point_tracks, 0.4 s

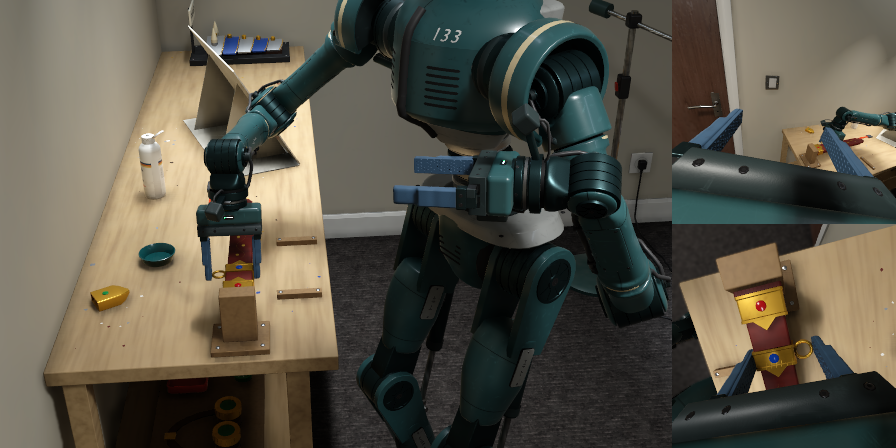R -184 85 1539, 2 96 26, -100 4 -6, 74. L 95 -54 1048, -96 -5 28, 28 -35 89, 110. Base. Camera 890, -2 -88 -48
0: (228.0, 205.6, 1.508)
1: (258.3, 269.7, 1.542)
2: (205.2, 272.0, 1.537)
10: (513.9, 181.9, 1.014)
11: (423.6, 162.9, 1.106)
12: (402.0, 195.2, 0.990)
base: (0.000, 0.000, 0.000)

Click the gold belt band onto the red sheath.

0: (227.7, 204.8, 1.510)
1: (263.7, 268.5, 1.546)
2: (199.5, 271.6, 1.538)
10: (513.8, 181.5, 1.015)
11: (423.5, 162.6, 1.107)
12: (402.0, 194.8, 0.990)
base: (0.000, 0.000, -0.001)
